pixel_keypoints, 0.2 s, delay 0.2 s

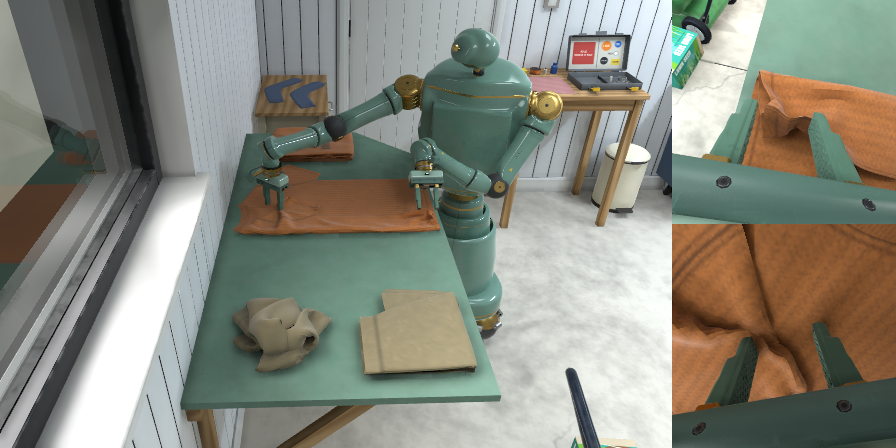R -217 -71 1954, 0 84 55, -79 -34 52, 50. L 310 -61 1879, 2 95 -32, -100 1 -3, 48. Base. Camera 1039, 0 -83 -55

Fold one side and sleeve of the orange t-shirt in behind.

R436421498445472498430463498 L588423499579472499602471499 B500500500
